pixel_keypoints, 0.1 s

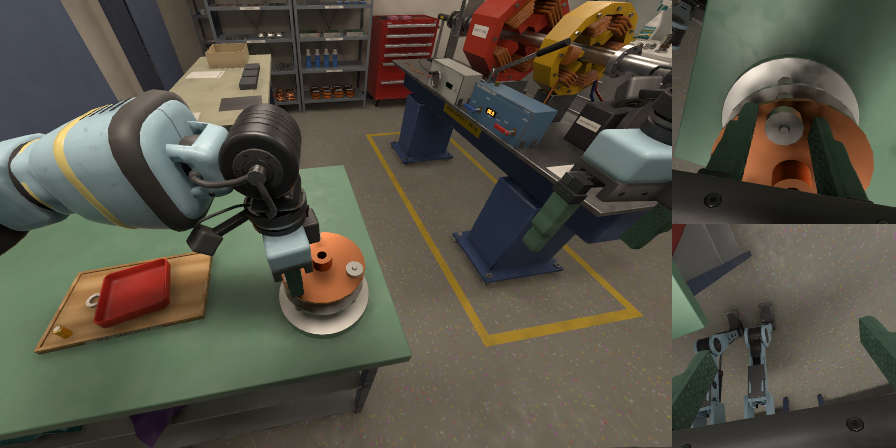R 292 16 292, 0 71 70, 100 -2 2, 110. L -67 80 387, 1 72 70, -33 -65 68, 40. Base. Camera 449, 0 -71 -70

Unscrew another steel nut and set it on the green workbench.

R847373501 L443491500455568466457583536 B500500500
